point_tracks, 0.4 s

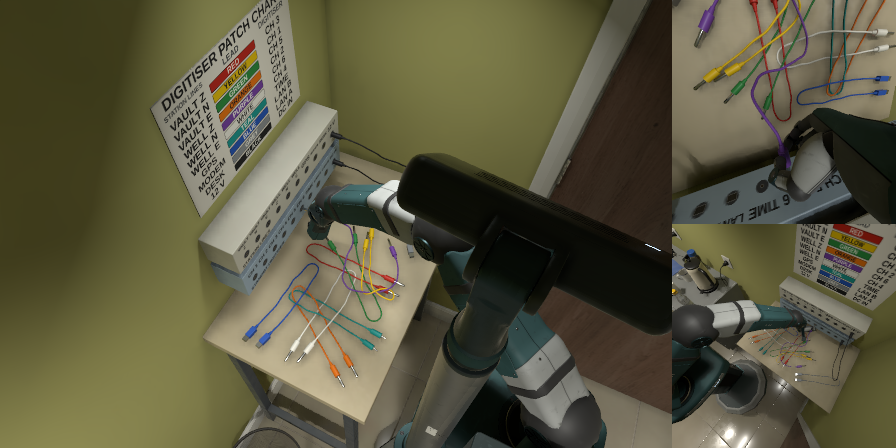R -53 -30 1273, -19 -43 88, -18 90 40, 3, tips 18 33 107, 19 57 107, 7 45 62. Base. Camera 2004, -4 -57 -82
0: (322.5, 232.1, 1.167)
1: (315.3, 207.5, 1.268)
2: (313.8, 215.5, 1.277)
3: (0.018, 0.033, 0.107)
4: (0.019, 0.057, 0.107)
5: (0.007, 0.045, 0.062)
base: (0.000, 0.000, 0.000)

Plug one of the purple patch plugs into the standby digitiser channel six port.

0: (313.0, 228.4, 1.173)
1: (306.7, 205.1, 1.276)
2: (305.4, 212.1, 1.283)
3: (0.020, 0.043, 0.102)
4: (0.021, 0.048, 0.102)
5: (0.007, 0.046, 0.062)
